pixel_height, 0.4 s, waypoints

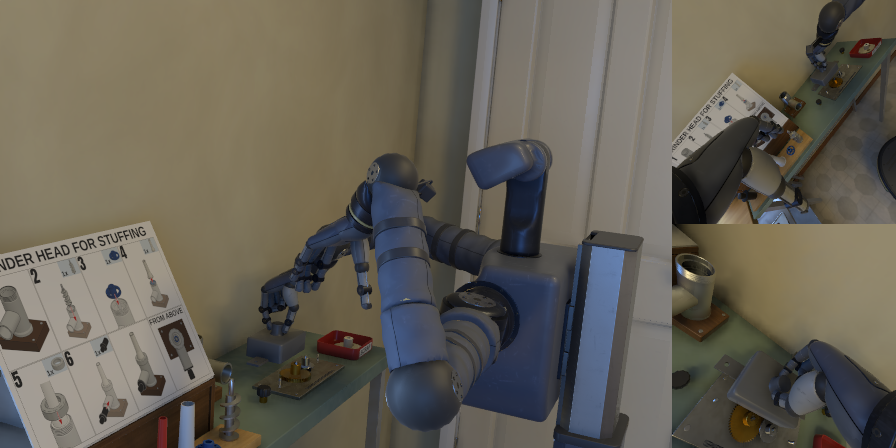R -86 554 1718, -1 100 0, -92 -1 40, 10, tips 15 29 124, 15 64 125, 6 44 63, -10 41 56, -22 41 51. L 28 352 1277, 0 100 0, 71 0 -70, 96, tips 15 12 123, 21 -106 124, 4 -106 125, -13 -107 122, -28 -104 102. Base. Camera 669, 1 19 98, 100 -7 0

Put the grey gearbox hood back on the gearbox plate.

R300332101500499499490t501516495i502485495m500501499r499502499l500500500 L338291317500500500500 B500500501
